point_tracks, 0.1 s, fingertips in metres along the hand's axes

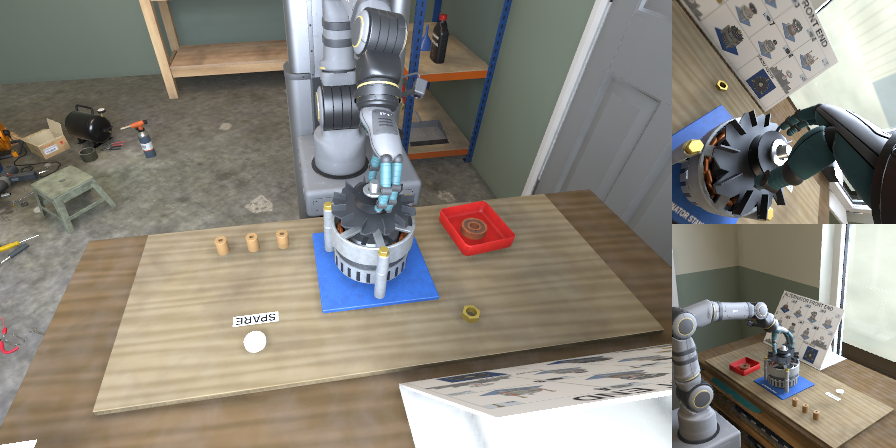R 63 -52 583, -14 79 60, 15 62 -77, 68, tips 13 -1 104, 20 80 105, 5 80 105. Base. Camera 527, -1 -74 -67
0: (395.5, 111.3, 0.510)
1: (370.4, 173.0, 0.617)
2: (384.0, 205.4, 0.549)
3 thumb: (0.013, -0.001, 0.104)
4 index: (0.020, 0.080, 0.105)
5 middle: (0.005, 0.080, 0.105)
base: (0.000, 0.000, 0.000)

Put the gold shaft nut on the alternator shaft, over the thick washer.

0: (397.0, 94.9, 0.495)
1: (371.1, 161.0, 0.602)
2: (385.1, 192.8, 0.534)
4 index: (0.020, 0.079, 0.105)
5 middle: (0.005, 0.081, 0.105)
